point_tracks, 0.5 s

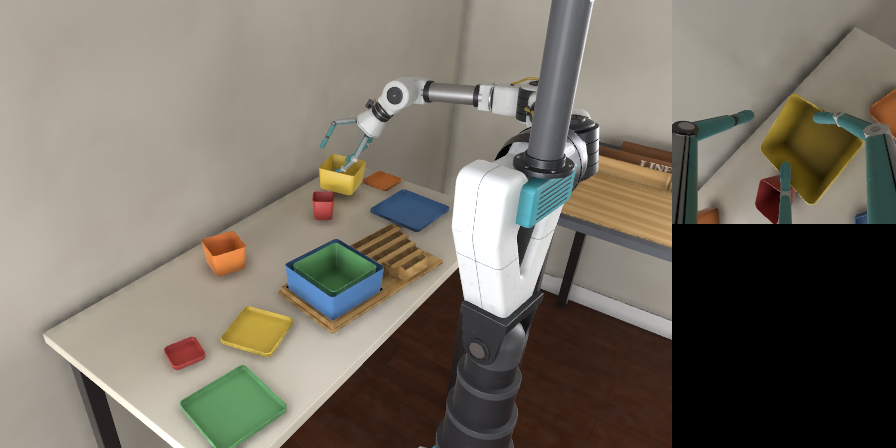R 1 -199 1695, -59 53 61, 71 69 9, 92, tips 0 -54 200, 43 28 200, -44 28 199. Base. Camera 844, 1 -85 -53
0: (360.1, 132.1, 1.622)
1: (322.1, 143.8, 1.690)
2: (348.6, 170.1, 1.700)
3: (0.000, -0.054, 0.200)
4: (0.043, 0.028, 0.200)
5: (-0.044, 0.028, 0.199)
base: (0.000, 0.000, 0.000)

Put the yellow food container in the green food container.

0: (360.4, 124.7, 1.604)
1: (318.4, 133.1, 1.671)
2: (352.5, 167.1, 1.684)
4: (0.069, 0.029, 0.197)
5: (-0.070, 0.029, 0.197)
